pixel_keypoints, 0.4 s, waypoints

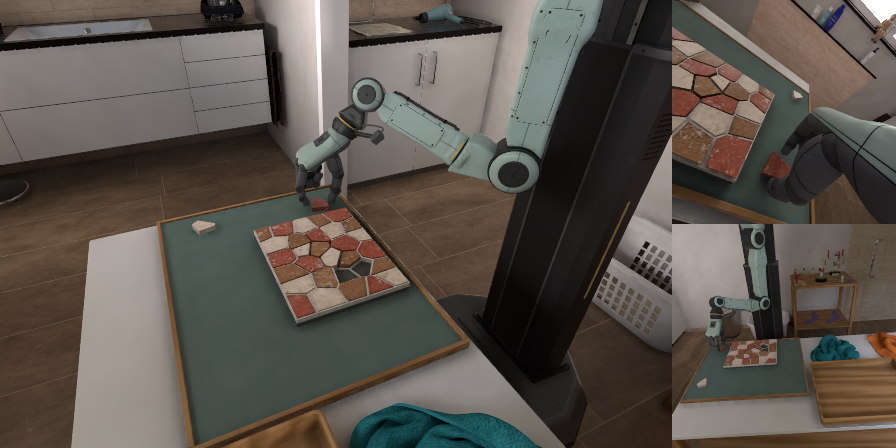R -42 -64 997, 0 82 57, -97 15 -22, 27, tips 20 24 149, 20 88 150, 8 53 89, -13 49 79. Base. Camera 554, -1 -82 -57

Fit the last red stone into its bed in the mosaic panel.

R481395505491461505472465505t500499500i500499500m500500500r500500500 B500500500
